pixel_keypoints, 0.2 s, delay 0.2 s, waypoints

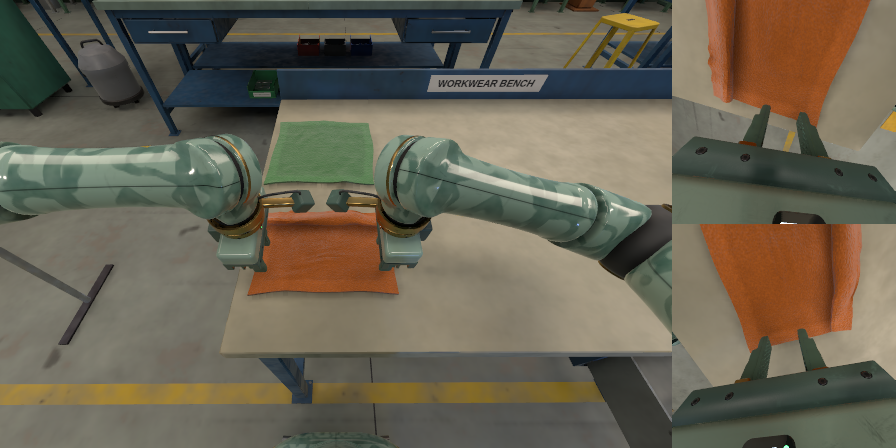R 84 49 466, -1 48 88, -2 -88 48, 38. L -128 51 463, -1 49 87, 1 87 -49, 38. Base. Head 0 52. Camera 1264, 0 -62 -78

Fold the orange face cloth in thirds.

R564491487553583456547533481 L403494487419586457425535481 B500500500 E500498
